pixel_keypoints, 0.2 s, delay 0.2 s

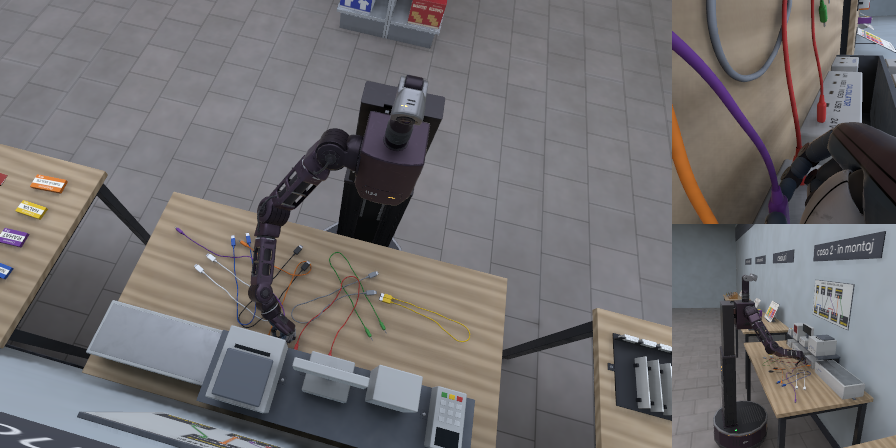R -178 399 1337, -19 93 32, 98 21 -4, 4, tips 15 26 91, 17 46 92, 5 39 52, -8 36 46, -19 35 43. Base. Camera 2210, 6 -43 -90

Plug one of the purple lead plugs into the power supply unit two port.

R451632498443678498448679498t503522487i504481485m500499500r500500501l500500500 B500500500
